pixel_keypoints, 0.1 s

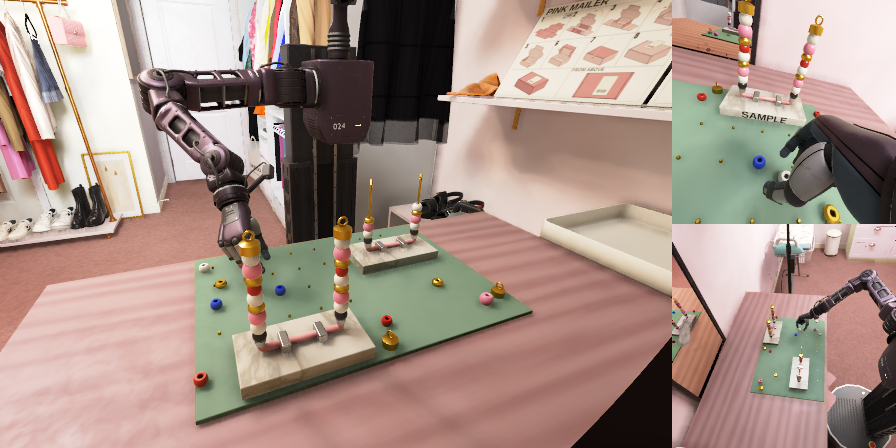R -134 69 591, 41 83 37, -1 41 -91, 20, tips 13 17 104, 13 62 105, 6 37 62, -9 34 55, -18 33 50. Base. Camera 370, 1 -91 -41

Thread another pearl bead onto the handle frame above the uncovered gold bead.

R374482496412558491406573499t500500500m500500500r500500500l500500500 B500500500
